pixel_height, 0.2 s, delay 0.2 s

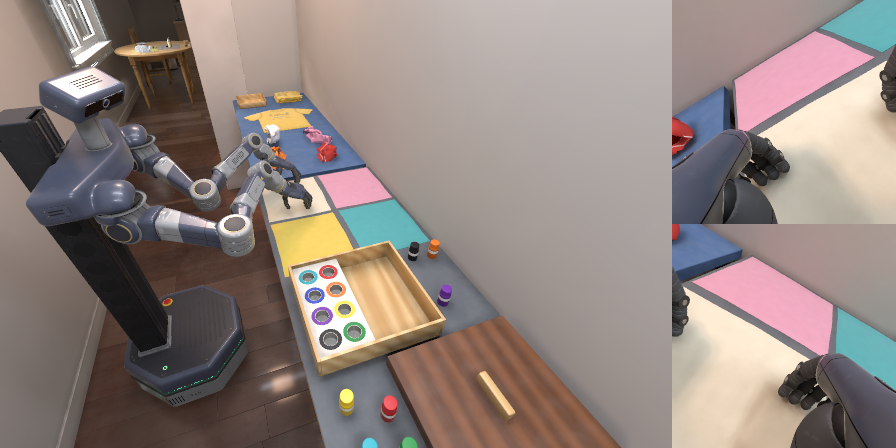R -164 732 1040, -1 98 18, 95 -5 31, 55, tips 15 12 124, 21 82 125, 4 82 125, -12 82 122, -27 84 109. L -215 732 1192, 9 98 -15, -94 4 -33, 55, tips 15 -12 124, 21 -82 125, 4 -82 125, -12 -82 121, -27 -84 109. Base. Camera 750, 0 63 78, 100 1 0

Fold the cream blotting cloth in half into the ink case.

R296204016500500500501t499500500i500501500m500499500r500501500l500500500 L288184015500500500501t500500500i500500500m500500500r500500500
